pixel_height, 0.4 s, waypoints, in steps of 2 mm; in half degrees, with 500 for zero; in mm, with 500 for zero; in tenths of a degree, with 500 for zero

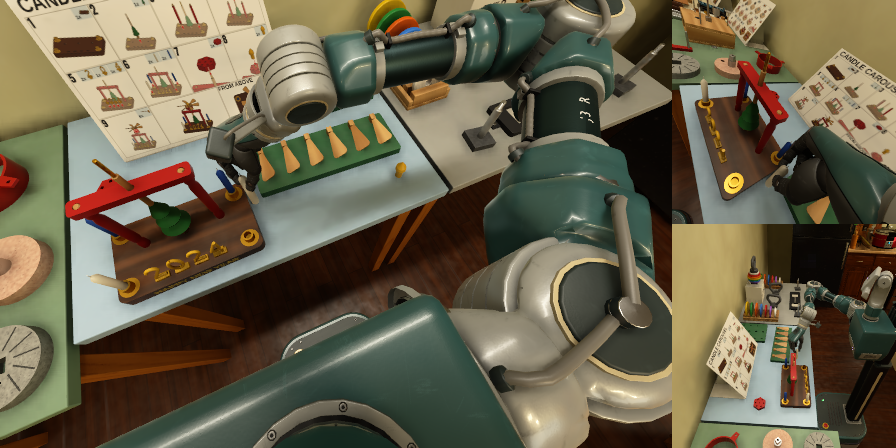R -156 376 251, -9 98 -18, -87 1 49, 2, tips 15 35 124, 15 61 125, 7 44 70, -10 41 63, -22 40 57. Base. Camera 1326, 0 91 42, 100 0 0

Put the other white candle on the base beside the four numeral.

R232217469499482500499t500503499i501497499m500499500r500499501l500500500 B500499500
